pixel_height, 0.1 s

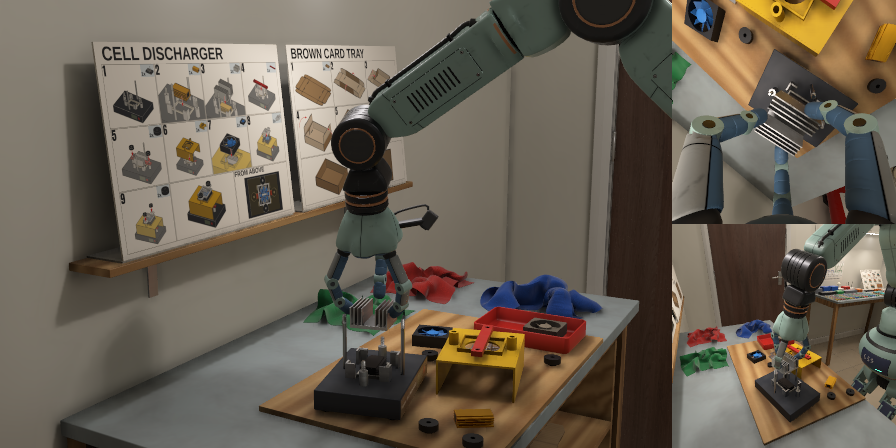R 51 347 1154, 7 98 21, -30 22 -93, 53, tips 0 -30 144, 34 15 146, -33 15 146. Base. Camera 495, 0 20 98, 100 1 0

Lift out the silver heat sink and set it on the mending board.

R375283166500500500485t500500500i488497497m512497497
